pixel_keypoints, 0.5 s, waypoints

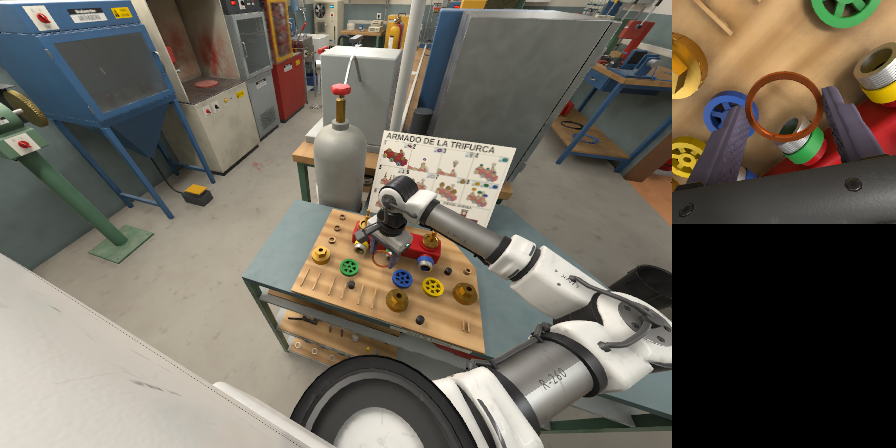R 132 93 637, 0 70 72, -65 -55 53, 57. Base. Camera 610, 0 -69 -72

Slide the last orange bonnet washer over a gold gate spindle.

R610442446608501469582490438 B500500500
